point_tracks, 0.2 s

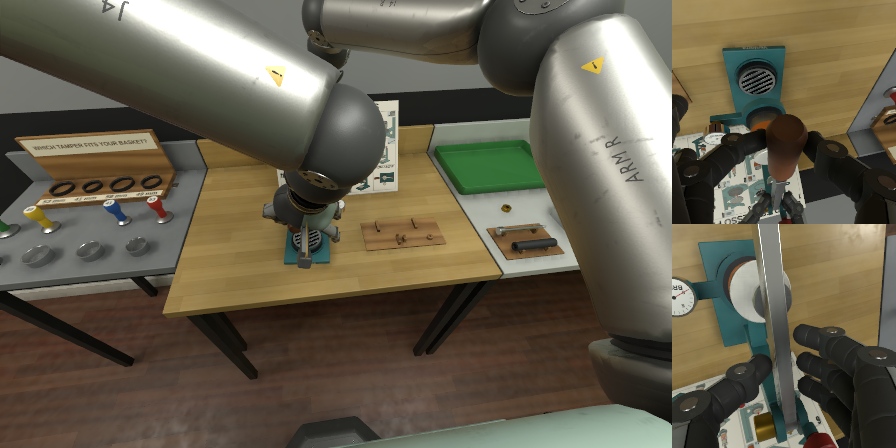R -84 -159 628, -31 65 69, -95 -19 -25, 18, tips 0 -18 145, 23 16 147, 0 17 146, -23 17 146. L -73 -5 498, -25 23 94, -97 -13 -23, 22, tips 0 22 143, 23 -78 145, 0 -18 145, -23 -78 145. Base. Camera 642, 0 -67 -74
0: (312.0, 107.1, 0.545)
1: (307.1, 157.6, 0.633)
2: (291.3, 153.5, 0.623)
3: (0.000, -0.018, 0.145)
4: (0.023, 0.016, 0.147)
5: (0.000, 0.017, 0.146)
6: (-0.023, 0.017, 0.146)
10: (305.2, 200.0, 0.385)
11: (284.6, 218.7, 0.493)
12: (306.9, 221.6, 0.502)
13: (0.000, 0.022, 0.143)
14: (0.023, -0.078, 0.145)
15: (0.000, -0.018, 0.145)
16: (-0.023, -0.078, 0.145)
base: (0.000, 0.000, 0.000)

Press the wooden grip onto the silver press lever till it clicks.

0: (312.1, 107.2, 0.545)
1: (305.4, 157.2, 0.632)
2: (293.0, 154.0, 0.624)
3: (0.000, -0.013, 0.145)
4: (0.023, 0.010, 0.147)
5: (0.000, 0.013, 0.146)
6: (-0.023, 0.013, 0.146)
10: (303.5, 196.8, 0.389)
11: (287.7, 216.5, 0.499)
12: (301.9, 218.5, 0.505)
13: (0.000, -0.010, 0.128)
15: (0.000, 0.027, 0.115)
